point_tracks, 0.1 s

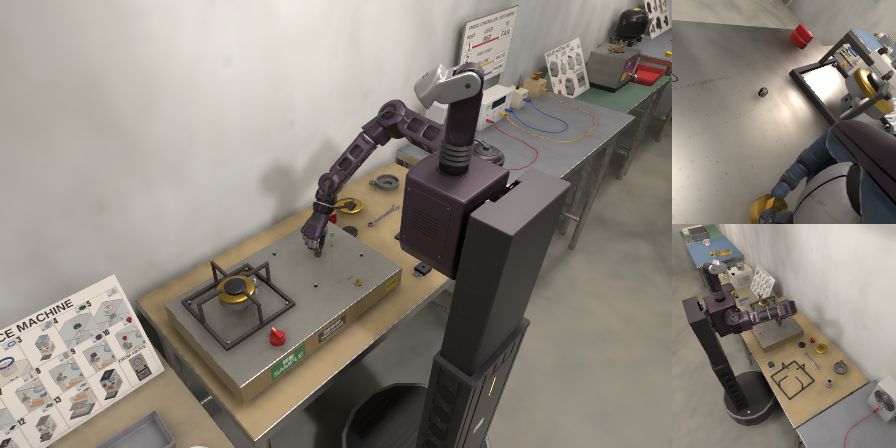R -54 77 1409, 1 79 61, -51 53 -68, 2, tips 13 28 104, 14 49 104, 6 37 58, -9 34 52, -17 33 47. Base. Camera 1030, 0 -79 -61
0: (315.9, 216.9, 1.336)
1: (319.2, 246.6, 1.417)
2: (315.2, 250.8, 1.402)
3: (0.013, 0.028, 0.104)
4: (0.014, 0.049, 0.104)
5: (0.006, 0.037, 0.058)
6: (-0.009, 0.034, 0.052)
7: (-0.017, 0.033, 0.047)
base: (0.000, 0.000, 0.000)

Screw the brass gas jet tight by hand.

0: (316.0, 216.4, 1.337)
1: (319.6, 247.3, 1.414)
2: (314.1, 249.7, 1.404)
3: (0.014, 0.041, 0.100)
4: (0.015, 0.039, 0.101)
5: (0.006, 0.037, 0.056)
6: (-0.009, 0.034, 0.051)
7: (-0.017, 0.033, 0.045)
